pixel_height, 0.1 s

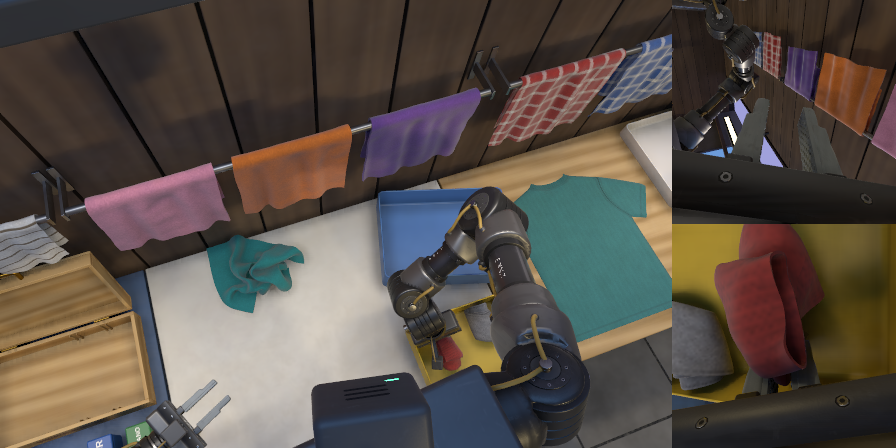R 274 1257 266, 38 92 2, -88 37 -30, 11. L -220 999 102, 71 4 71, -69 -17 70, 28. Camera 1284, 0 91 42, 100 0 0

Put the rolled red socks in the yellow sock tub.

R441336026500500499518 L217392285
